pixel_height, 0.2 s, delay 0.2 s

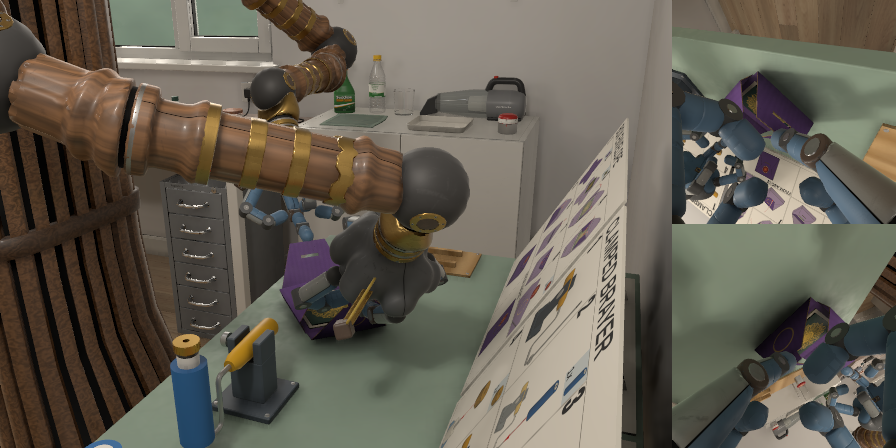R 24 407 791, -21 75 62, -24 -66 72, 11, tips 0 4 176, 34 0 133, 0 34 132, -34 0 132. L -59 400 1032, 21 75 -63, -24 66 71, 10, tips 0 -5 175, 34 0 132, 0 -34 132, -34 0 132. Base. Camera 475, -1 35 94, 100 2 0

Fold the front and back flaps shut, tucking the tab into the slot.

R351285080494500498506t500495503i500500500m501500501r500500500 L312234088506500502505t500505504i500500500m500500500r500500500 B500500500
